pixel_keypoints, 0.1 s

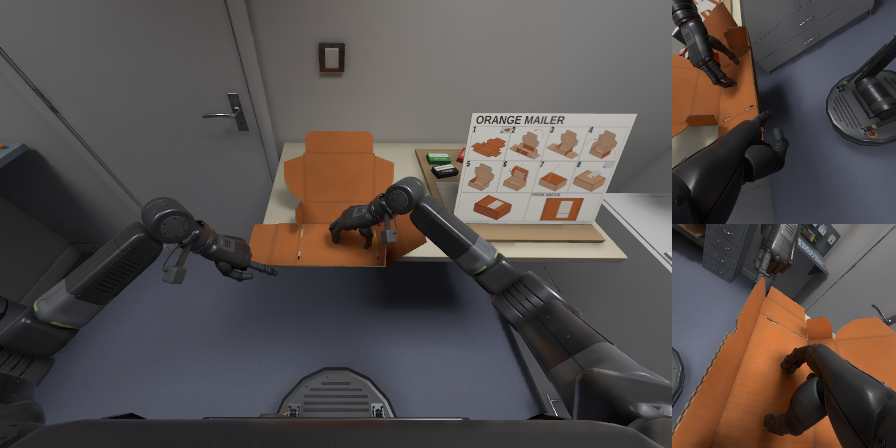R 44 51 671, 0 63 77, -96 -21 17, 70, tips 15 5 124, 23 89 125, 6 89 125, -10 41 65, -22 40 59. L -255 133 595, -27 67 69, -93 1 -37, 0, tips 34 -83 87, 27 -144 97, 5 -40 64, -10 -38 58, -21 -37 54. Base. Camera 1444, 0 -64 -77

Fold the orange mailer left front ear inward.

R517486509532533506498523508t500499501i500501500m500501501r500500500l500500500 L400520518396564515405563515t500500500i501500499m500501500r500501501l500500501 B500500500
